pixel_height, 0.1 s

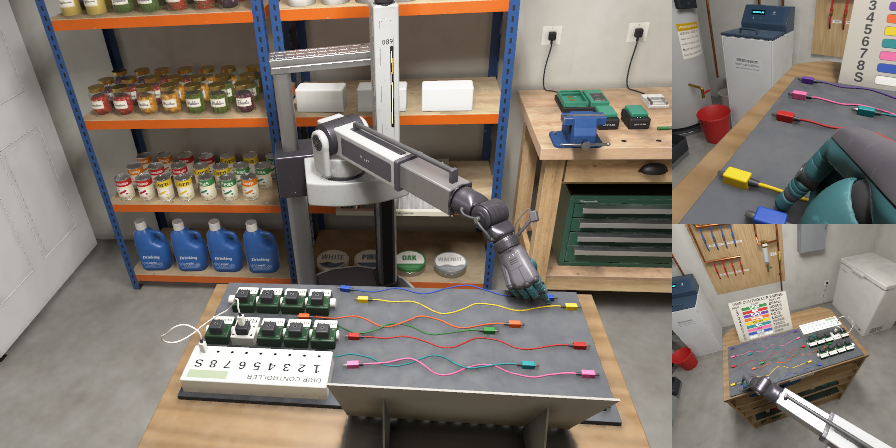R 437 898 1036, 57 82 -7, -13 0 -99, 6, tips 16 29 122, 15 67 123, 7 34 82, -8 30 72, -18 31 65. Base. Camera 925, -4 54 84, 100 7 0

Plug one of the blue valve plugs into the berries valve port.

R544294027500500500501t499500500i500499500m499503505r500501503l500500503 B500500500
